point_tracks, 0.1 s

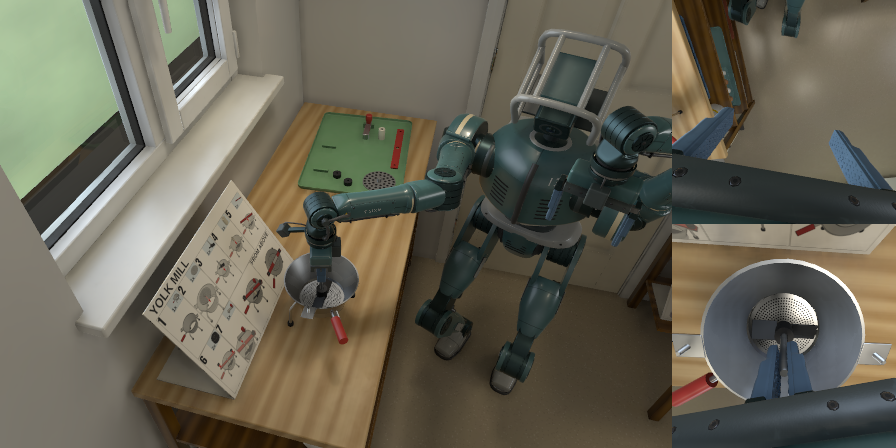R -35 120 1199, -1 72 70, -2 -70 71, 9. L 463 3 943, 0 72 69, 82 40 -41, 110. Base. Camera 1054, 0 -72 -69
0: (319.7, 238.5, 1.115)
1: (320.5, 278.2, 1.188)
2: (320.4, 268.8, 1.209)
10: (606.6, 173.7, 0.860)
11: (619.0, 238.7, 0.916)
12: (547.9, 210.8, 0.970)
base: (0.000, 0.000, 0.000)

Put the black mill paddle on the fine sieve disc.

0: (319.8, 239.3, 1.117)
1: (320.5, 277.4, 1.193)
2: (320.5, 270.9, 1.208)
